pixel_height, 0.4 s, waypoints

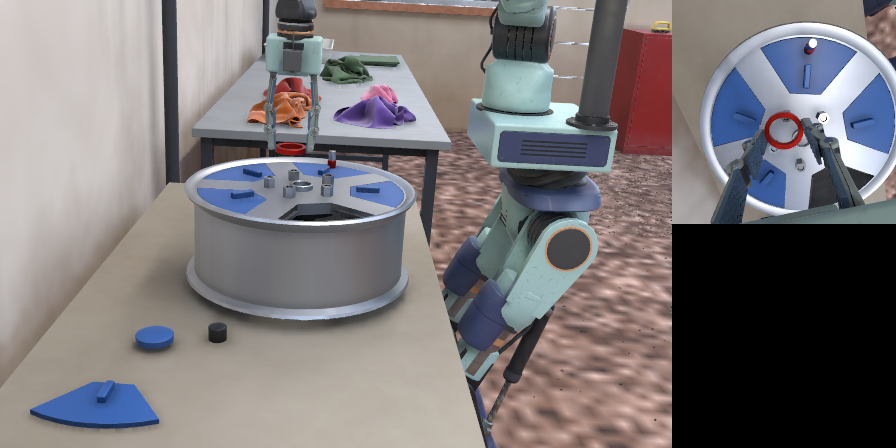R -66 306 1349, -1 100 2, 100 1 -3, 56. Base. Camera 567, 2 33 94, 100 -5 0

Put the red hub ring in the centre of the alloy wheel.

R302160230499500499491 B500500500
